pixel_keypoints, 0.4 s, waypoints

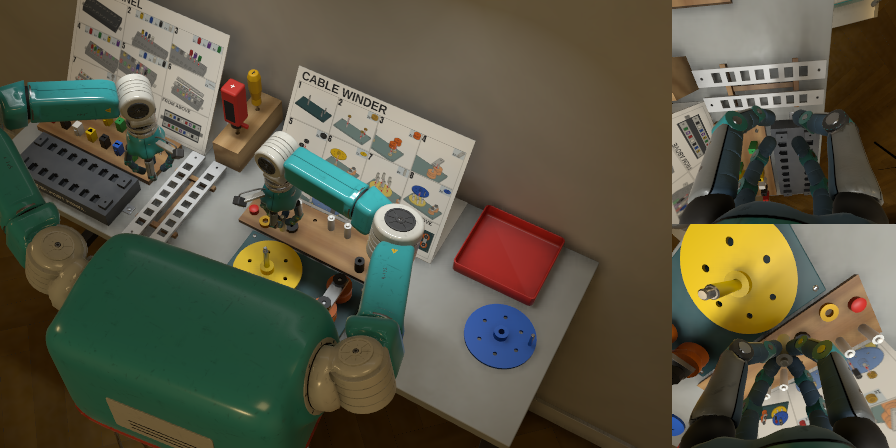R -114 -11 1915, -1 58 82, 37 -76 54, 11, tips 0 -12 122, 12 0 122, 0 13 122, -13 0 122. L -384 -117 1893, -1 58 82, 18 80 -57, 28, tips 0 21 123, 21 0 123, 0 -21 123, -21 0 123. Base. Camera 1675, 1 -57 -82

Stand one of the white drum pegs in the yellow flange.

R426465498428521500433511496t500507496i488500494m500490494r512500494 L308359500318431499316400501t500499500i500500500m500500500r500500500 B500500500
